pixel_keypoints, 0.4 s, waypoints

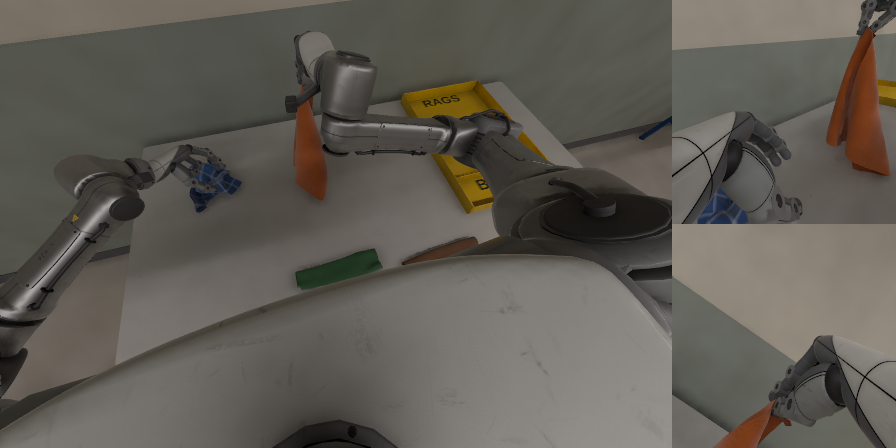R -70 -331 513, -22 -12 97, -26 -95 -18, 0, tips 17 42 135, 26 52 135, 6 52 136, -11 47 60. L -323 -128 602, 51 28 82, -5 95 -30, 49, tips 13 -18 134, 25 -83 136, 6 -84 135, -11 -44 71. Base. Camera 1461, 0 -44 -90

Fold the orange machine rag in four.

R496254589488306570485293571t503522492i497490496m500491495r500500500 L343393498385445511390415505t500500500r500501500 B500500500
